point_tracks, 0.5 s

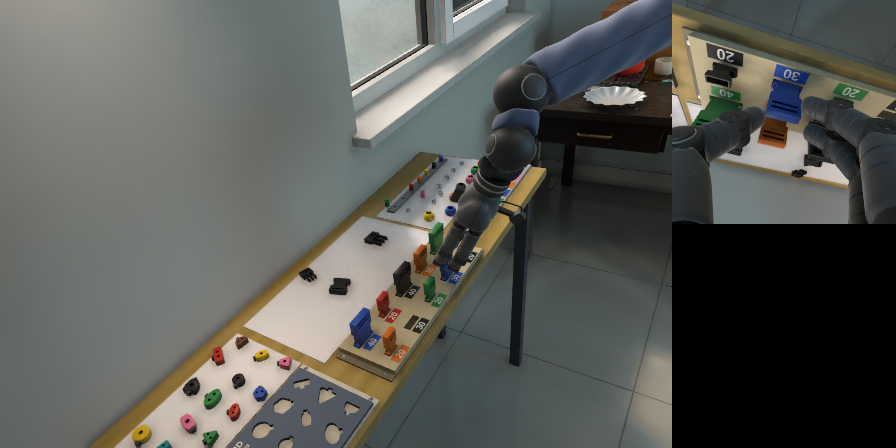R 232 55 1003, -22 68 70, -38 60 -70, 37, tips 0 -31 176, 15 26 177, -15 31 179. Base. Camera 691, -16 -84 -53
0: (474.0, 208.5, 0.919)
1: (452.6, 241.1, 1.023)
2: (446.4, 259.0, 0.983)
3: (0.000, -0.031, 0.176)
4: (0.015, 0.026, 0.177)
5: (-0.015, 0.031, 0.179)
base: (0.000, 0.000, 0.000)

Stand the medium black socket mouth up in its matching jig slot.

0: (432.6, 184.1, 0.958)
1: (423.5, 235.7, 1.028)
2: (408.1, 241.7, 0.984)
3: (0.000, -0.032, 0.177)
4: (0.015, 0.030, 0.178)
5: (-0.015, 0.030, 0.179)
base: (0.000, 0.000, -0.001)
